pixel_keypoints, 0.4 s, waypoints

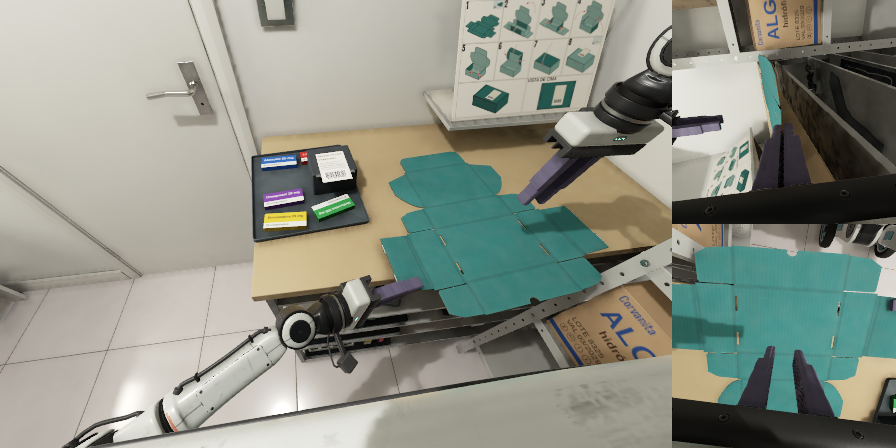R 385 -54 494, -6 56 82, -99 8 -13, 25. L 165 128 535, 91 -18 38, -18 65 73, 2. Base. Head -8 52. Camera 1352, 0 -61 -79

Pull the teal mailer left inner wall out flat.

R748382500 L527616501574593496577587505 B500500500 E499500
